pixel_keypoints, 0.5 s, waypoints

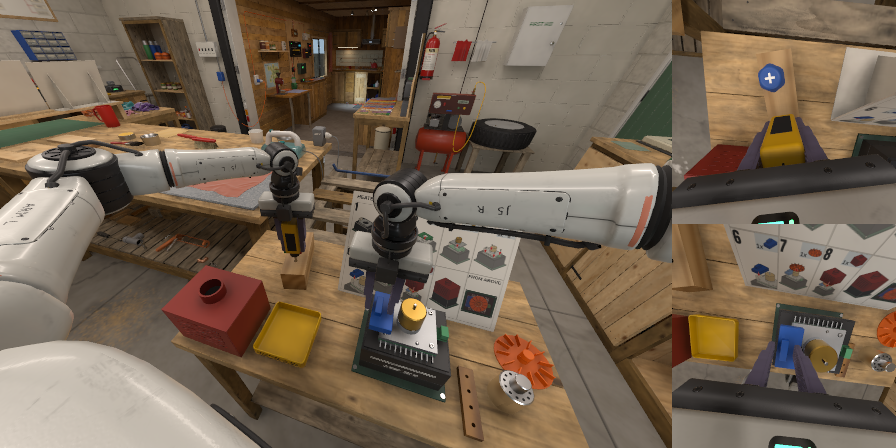R 91 165 465, 0 79 61, 96 18 -23, 35. L -121 64 645, 0 79 61, 100 4 -4, 42. Base. Camera 576, 0 -79 -61

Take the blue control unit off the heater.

R551558501537615491548619509 L452474486466527488448526487 B500500501
